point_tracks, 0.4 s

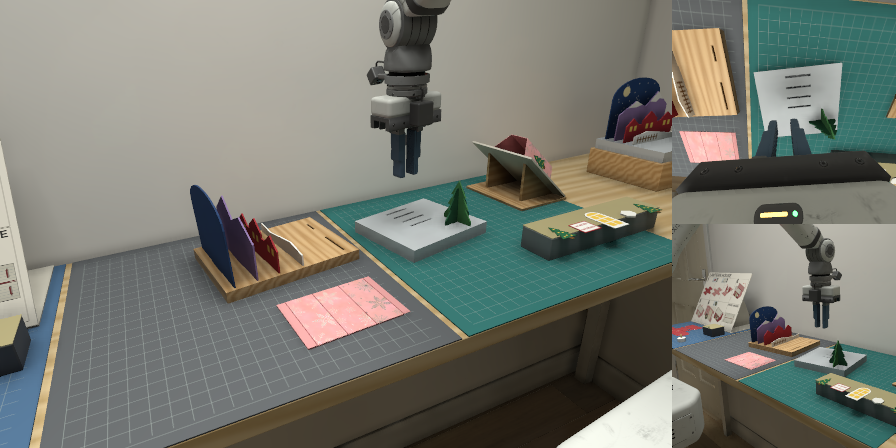R 117 -94 768, 5 92 40, 83 -26 50, 18. Camera 357, -5 -91 -40
0: (405.7, 93.8, 0.720)
1: (396.0, 169.5, 0.758)
2: (413.0, 165.0, 0.777)

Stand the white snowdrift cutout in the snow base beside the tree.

0: (334.2, 101.3, 0.695)
1: (327.3, 179.0, 0.734)
2: (346.9, 174.4, 0.752)
